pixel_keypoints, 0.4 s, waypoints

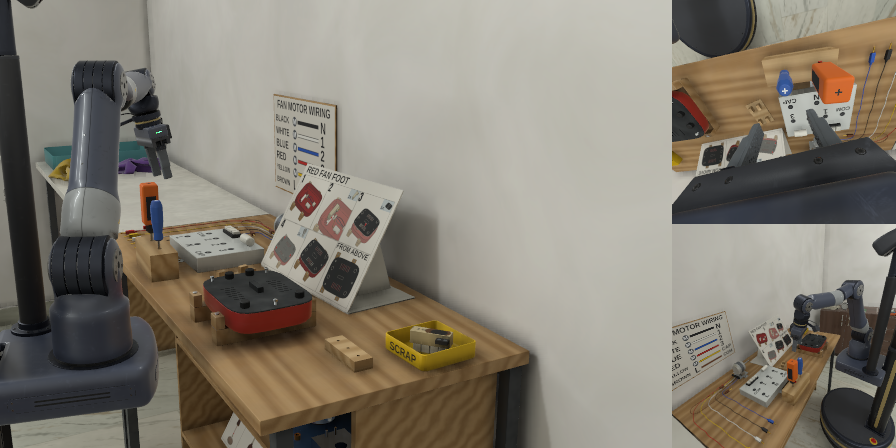R -438 -130 1876, 19 94 30, -56 -15 82, 64. Base. Camera 617, 0 -97 -25

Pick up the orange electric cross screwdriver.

R298349531316419534309411535 B500500500
